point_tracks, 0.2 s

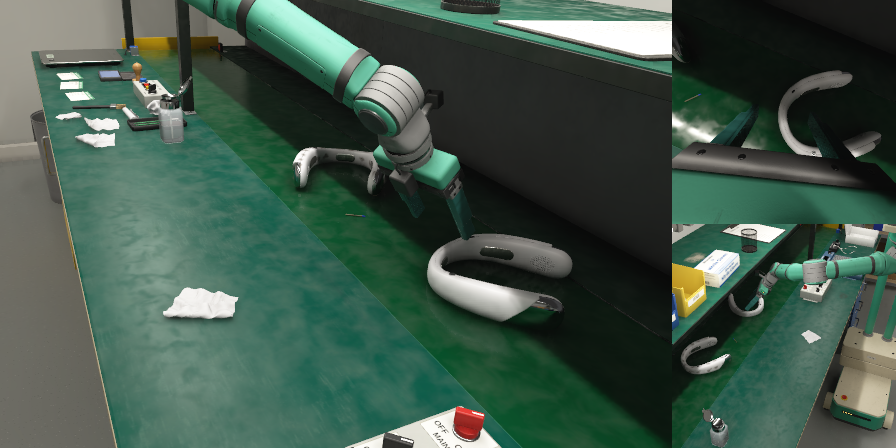R 175 -8 973, 38 56 73, 68 36 -63, 92. Camera 508, 6 -89 -44
0: (420.1, 172.9, 0.885)
1: (414.1, 206.5, 1.009)
2: (468.3, 230.5, 0.938)

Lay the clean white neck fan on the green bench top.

0: (420.9, 181.3, 0.896)
1: (414.9, 213.6, 1.019)
2: (468.6, 237.8, 0.948)
